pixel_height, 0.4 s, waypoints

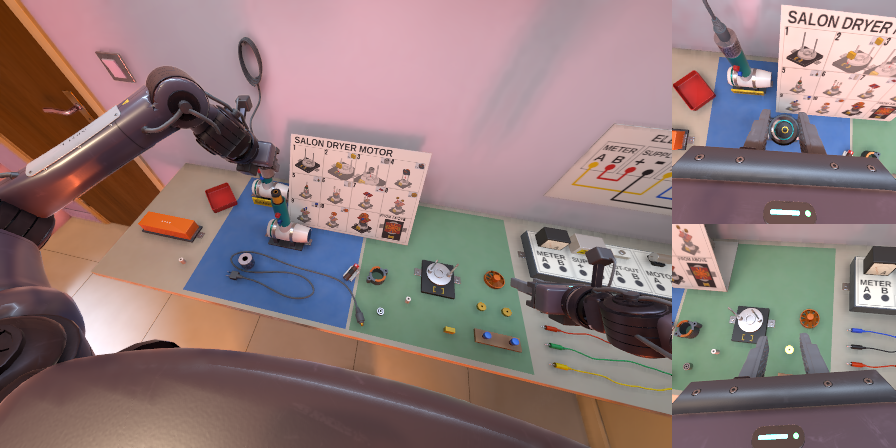R 425 529 219, 2 79 62, 100 0 -4, 39. L -174 430 495, 13 83 54, 97 0 -22, 33. Base. Camera 755, 0 81 59, 100 0 0

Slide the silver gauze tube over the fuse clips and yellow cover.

R527283226 L273179278500500500498
